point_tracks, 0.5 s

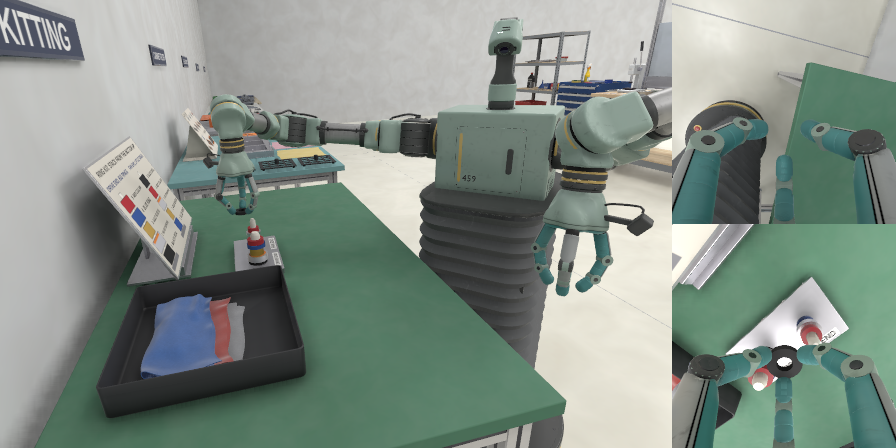R -249 -43 1066, 5 93 37, 84 -24 49, 30, tips 0 -22 146, 20 11 146, -21 12 147. L 366 93 650, -5 97 23, -55 16 -82, 38, tips 0 27 146, 23 -13 146, -23 -13 146. Base. Camera 481, -5 -93 -37
0: (233.6, 161.6, 1.022)
1: (230.7, 208.8, 1.053)
2: (249.0, 204.6, 1.078)
3: (0.000, -0.022, 0.146)
4: (0.020, 0.011, 0.146)
5: (-0.021, 0.012, 0.147)
10: (577.1, 207.3, 0.623)
11: (561.7, 286.2, 0.627)
12: (565.2, 276.1, 0.674)
13: (0.000, 0.027, 0.146)
14: (0.023, -0.013, 0.146)
15: (-0.023, -0.013, 0.146)
base: (0.000, 0.000, 0.000)

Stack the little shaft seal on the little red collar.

0: (242.2, 161.5, 1.055)
1: (241.8, 206.6, 1.091)
2: (254.3, 203.8, 1.107)
3: (0.000, -0.017, 0.143)
4: (0.012, 0.007, 0.142)
5: (-0.011, 0.008, 0.142)
10: (577.0, 207.3, 0.623)
11: (561.7, 286.1, 0.627)
12: (565.1, 276.1, 0.674)
13: (0.000, 0.028, 0.146)
15: (-0.024, -0.013, 0.146)
